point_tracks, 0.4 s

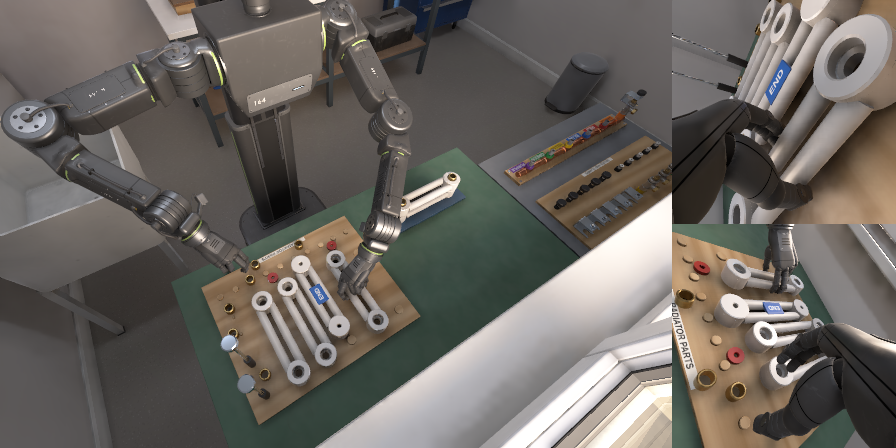R -257 94 802, -2 54 84, 92 35 -20, 54, tips 13 6 105, 20 72 106, 5 72 106, -8 34 55, -18 33 50. L 53 176 872, 16 76 63, 85 -43 31, 46, tips 13 -11 105, 20 -69 106, 6 -70 105, -8 -34 53, -17 -33 48. Base. Camera 1642, 2 -54 -84
0: (218.1, 236.2, 0.701)
1: (219.0, 255.2, 0.809)
2: (244.5, 266.3, 0.794)
3: (0.013, 0.006, 0.105)
4: (0.020, 0.072, 0.106)
5: (0.005, 0.072, 0.106)
6: (-0.008, 0.034, 0.055)
7: (-0.018, 0.033, 0.050)
10: (348.6, 257.6, 0.796)
11: (364.5, 282.2, 0.882)
12: (344.2, 294.4, 0.862)
13: (0.013, -0.011, 0.105)
14: (0.020, -0.069, 0.106)
15: (0.006, -0.070, 0.105)
16: (-0.008, -0.034, 0.053)
17: (-0.017, -0.033, 0.048)
base: (0.000, 0.000, 0.000)

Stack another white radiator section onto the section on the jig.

0: (218.0, 235.7, 0.701)
1: (218.9, 254.9, 0.809)
2: (244.5, 266.0, 0.794)
4: (0.020, 0.073, 0.106)
5: (0.005, 0.073, 0.106)
6: (-0.008, 0.034, 0.054)
10: (356.6, 235.0, 0.756)
11: (370.9, 262.0, 0.844)
12: (356.7, 273.8, 0.824)
13: (0.014, -0.035, 0.100)
14: (0.019, -0.056, 0.103)
15: (0.005, -0.059, 0.103)
16: (-0.008, -0.034, 0.050)
17: (-0.017, -0.033, 0.045)
